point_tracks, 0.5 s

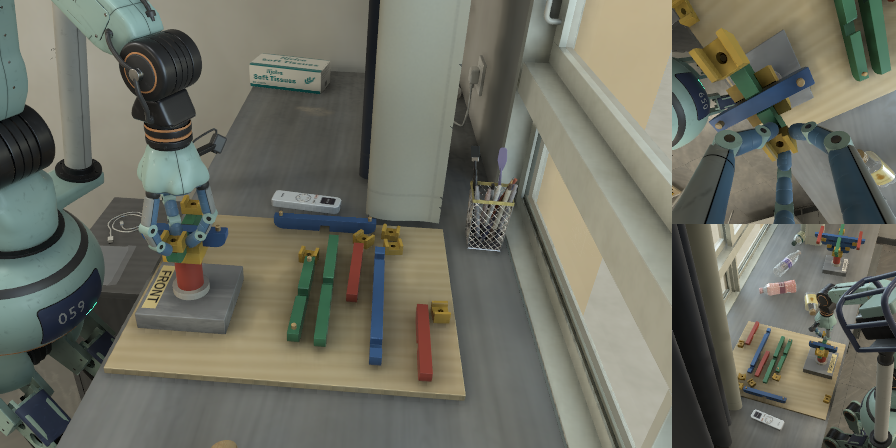R -224 18 868, -5 84 53, 46 49 -74, 23, tips 0 -16 147, 13 8 146, -24 14 147. Base. Camera 1466, 3 -84 -54
0: (171.0, 160.8, 0.804)
1: (175.1, 228.4, 0.884)
2: (183.3, 243.6, 0.852)
3: (0.000, -0.016, 0.147)
4: (0.013, 0.008, 0.146)
5: (-0.024, 0.014, 0.147)
base: (0.000, 0.000, 0.000)

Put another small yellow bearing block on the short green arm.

0: (170.8, 161.0, 0.804)
1: (174.8, 228.1, 0.885)
2: (183.5, 244.3, 0.851)
3: (0.000, -0.018, 0.147)
4: (0.015, 0.009, 0.146)
5: (-0.026, 0.016, 0.147)
